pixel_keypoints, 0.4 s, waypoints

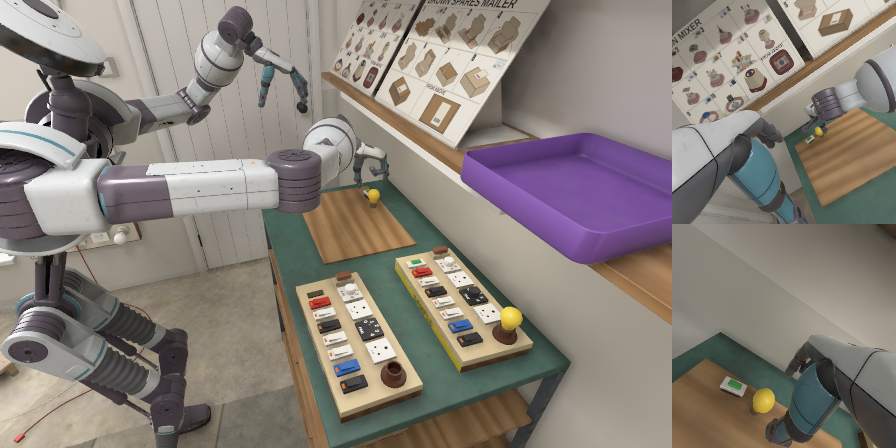R 134 -161 1309, 12 80 59, 94 -28 20, 54, tips 21 7 153, 21 109 154, 8 55 93. L -178 -415 1199, 2 83 55, -96 18 -23, 119, tips 22 14 152, 30 -130 154, 6 -130 154. Base. Camera 727, -2 -83 -55

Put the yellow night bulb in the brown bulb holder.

R532393518525442517546433516t500500500i500500500m500500499 L443257499426317499467311499 B500500500
